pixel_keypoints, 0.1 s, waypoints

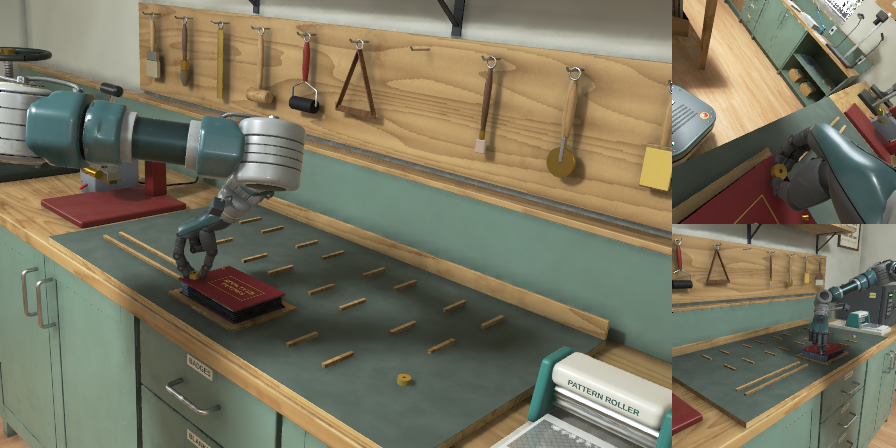R -275 92 1416, -7 95 31, -95 -16 28, 14, tips 15 33 123, 24 63 125, 6 62 125, -10 40 59, -21 40 54. Base. Camera 612, 6 -95 -31

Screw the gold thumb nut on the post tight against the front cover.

R359481497360571496357564501t502507498i499495499m500496498r499502498l500501498 B500500500
